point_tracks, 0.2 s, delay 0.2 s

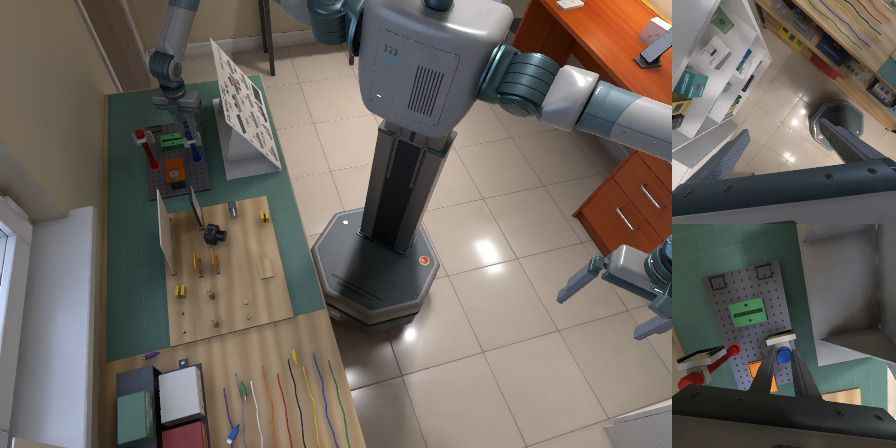R -482 -296 1387, -5 54 84, 100 9 -1, 26. L 483 162 770, -5 54 84, -87 -43 23, 128. Base. Camera 1928, 5 -54 -84
0: (178.2, 104.5, 1.286)
1: (180.9, 132.1, 1.387)
2: (195.0, 133.4, 1.387)
10: (644.2, 284.7, 0.669)
11: (560.0, 293.2, 0.786)
12: (642.7, 332.1, 0.753)
base: (0.000, 0.000, 0.000)

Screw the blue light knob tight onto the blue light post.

0: (178.4, 104.6, 1.287)
1: (179.5, 135.9, 1.379)
2: (196.4, 129.9, 1.397)
10: (644.0, 284.9, 0.669)
11: (559.9, 293.3, 0.786)
12: (642.5, 332.2, 0.753)
